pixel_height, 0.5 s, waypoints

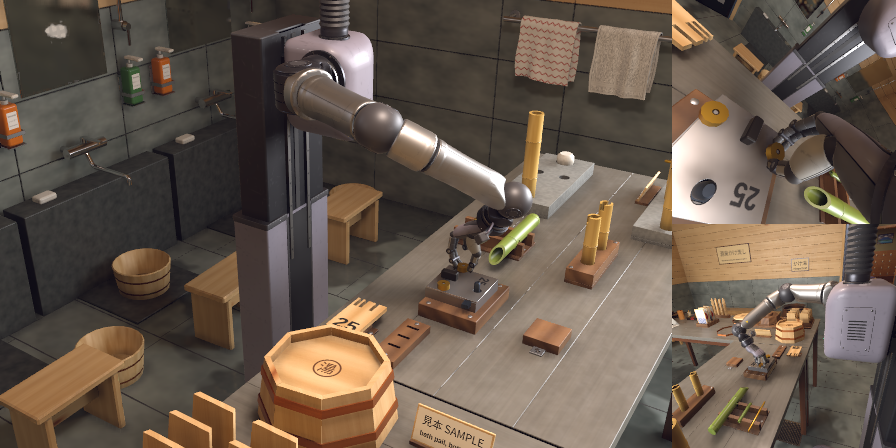R 257 805 1435, 0 100 0, -66 0 76, 17, tips 10 24 103, 20 53 105, 6 53 105, -9 36 47. Base. Camera 874, 0 44 90, 100 0 0

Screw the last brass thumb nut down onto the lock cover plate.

R462264069500531500504t500497500i500503500m500503500r500500500 B500500500
